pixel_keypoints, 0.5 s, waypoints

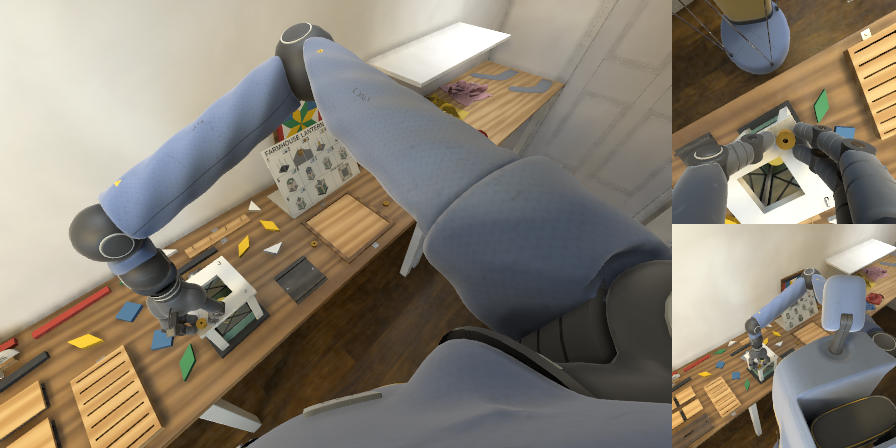R -337 244 700, 0 63 77, -97 18 -14, 23, tips 0 -23 176, 15 21 177, -15 23 177. Base. Camera 904, 0 -64 -77

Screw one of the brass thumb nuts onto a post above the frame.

R344613502372630518358657485t500499501i500503501m500501501 B500500500
